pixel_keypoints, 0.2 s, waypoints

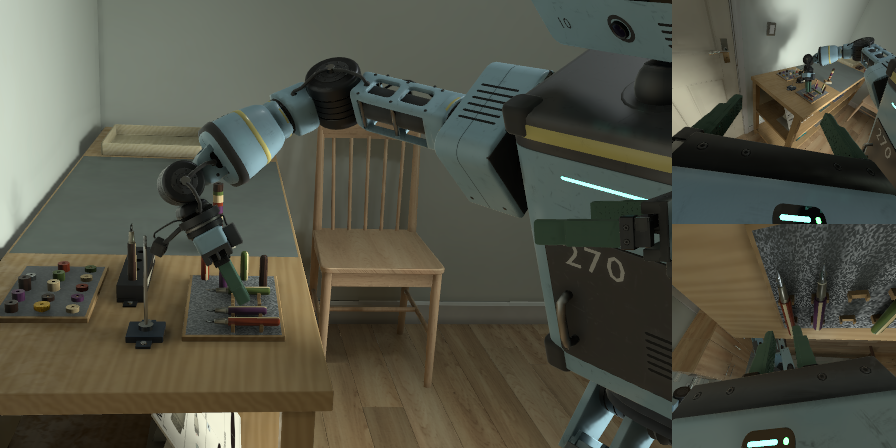R -156 117 1326, 46 88 12, -14 -6 99, 25. L 214 -2 705, -77 0 64, 63 -15 76, 110. Base. Camera 587, 6 -95 -30

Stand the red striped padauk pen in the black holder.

R371522505405619504405613504 L874495500 B500500500
